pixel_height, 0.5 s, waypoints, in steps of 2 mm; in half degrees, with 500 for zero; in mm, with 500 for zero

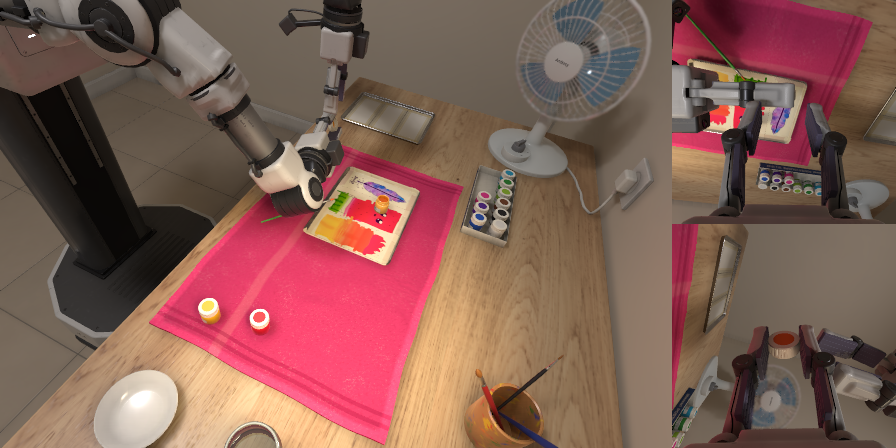R 29 402 639, 25 0 97, -39 -92 10, 28. L 29 348 644, 0 100 0, 25 0 97, 42. Camera 1301, 7 74 67, 100 -9 0

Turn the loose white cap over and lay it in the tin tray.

R331124450531500621472 L333098477
